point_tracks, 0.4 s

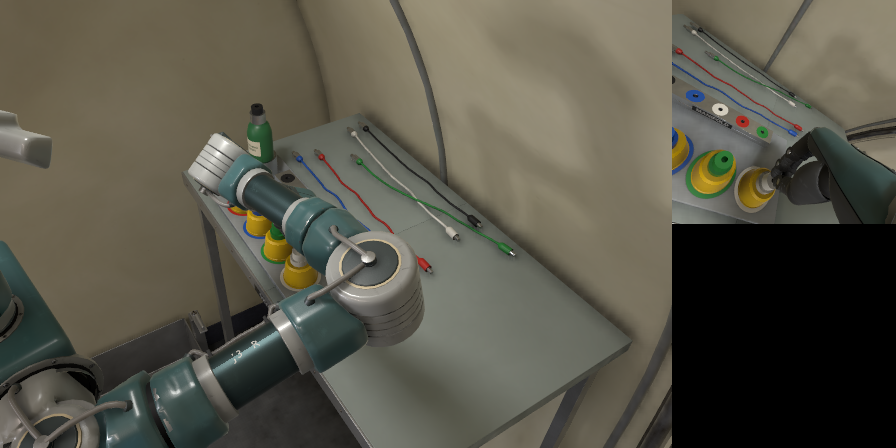R -64 27 1000, 2 74 67, 93 -26 26, 0, tips 16 42 124, 24 50 125, 7 48 124, -10 41 57, -21 40 52. Base. Camera 794, 0 -74 -67
0: (291.7, 182.8, 0.919)
1: (291.3, 240.3, 0.997)
2: (302.5, 237.1, 1.002)
3: (0.016, 0.042, 0.124)
4: (0.024, 0.050, 0.125)
5: (0.007, 0.048, 0.124)
6: (-0.010, 0.041, 0.057)
7: (-0.021, 0.040, 0.052)
base: (0.000, 0.000, 0.000)

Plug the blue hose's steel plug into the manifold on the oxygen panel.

0: (291.0, 178.9, 0.914)
1: (290.7, 237.1, 0.992)
2: (302.0, 233.8, 0.997)
3: (0.016, 0.055, 0.119)
4: (0.021, 0.042, 0.122)
5: (0.006, 0.044, 0.122)
6: (-0.011, 0.043, 0.056)
7: (-0.021, 0.042, 0.051)
